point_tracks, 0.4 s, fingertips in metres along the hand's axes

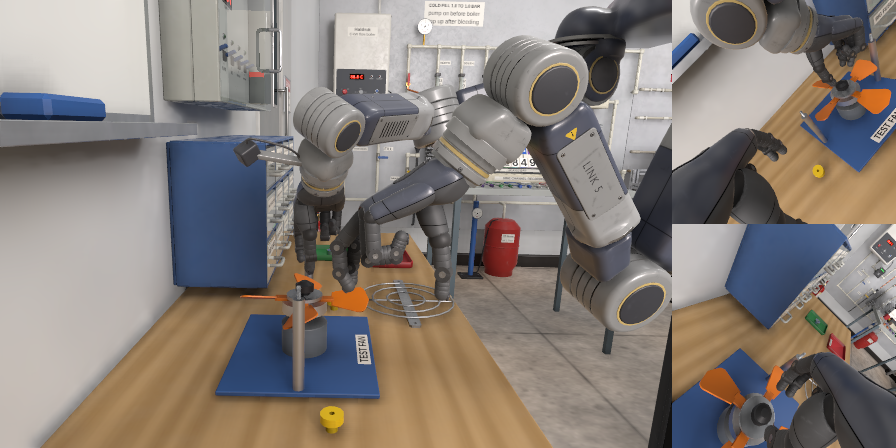R -43 55 718, -1 98 21, -15 -21 97, 42, tips 15 18 124, 24 75 125, 6 75 125, -10 40 66, -21 39 60. L 63 63 497, -3 98 21, 96 8 -26, 84, tips 15 2 125, 24 -97 126, 6 -96 125, -10 -40 66, -21 -39 59. Base. Camera 359, 2 -98 -21
0: (307.0, 181.0, 0.693)
1: (308.9, 264.2, 0.688)
2: (305.1, 252.8, 0.748)
3 thumb: (0.015, 0.018, 0.124)
4 index: (0.024, 0.075, 0.125)
5 middle: (0.006, 0.075, 0.125)
6 ring: (-0.010, 0.040, 0.066)
7 little: (-0.021, 0.039, 0.060)
10: (400.1, 169.2, 0.471)
11: (443.5, 287.1, 0.483)
12: (347.0, 276.0, 0.510)
13 thumb: (0.015, 0.002, 0.125)
14 index: (0.024, -0.097, 0.126)
15 middle: (0.006, -0.096, 0.125)
16 ring: (-0.010, -0.040, 0.066)
17 little: (-0.021, -0.039, 0.059)
base: (0.000, 0.000, 0.000)

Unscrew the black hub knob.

0: (304.7, 187.5, 0.690)
1: (306.1, 271.0, 0.685)
2: (302.7, 259.1, 0.745)
4 index: (0.023, 0.075, 0.125)
5 middle: (0.006, 0.076, 0.125)
6 ring: (-0.010, 0.040, 0.067)
10: (399.8, 168.9, 0.471)
11: (443.4, 286.8, 0.483)
12: (346.6, 275.8, 0.510)
13 thumb: (0.015, 0.003, 0.124)
14 index: (0.024, -0.096, 0.126)
